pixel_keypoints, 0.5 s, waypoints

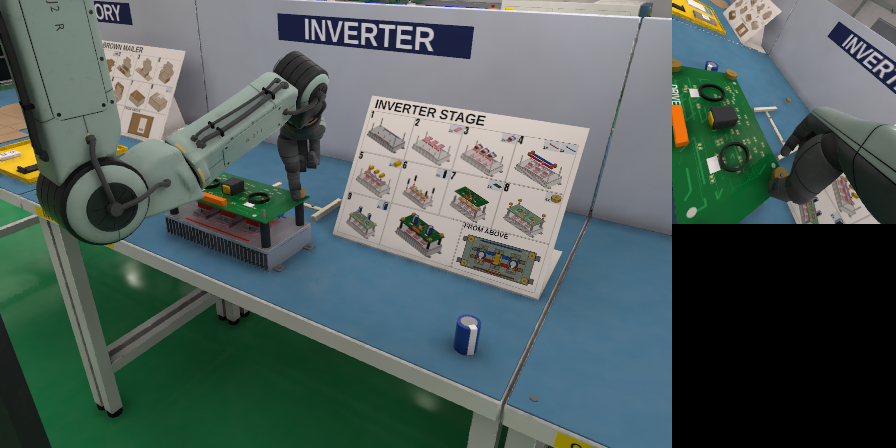R -80 -79 990, 0 87 49, -3 -49 87, 26, tips 18 23 149, 20 84 150, 8 52 89, -13 48 79. Base. Camera 517, 0 -89 -46

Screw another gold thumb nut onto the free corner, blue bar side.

R462345528464436531465425522t502509499i499500500m500501499r500500500 B500500500
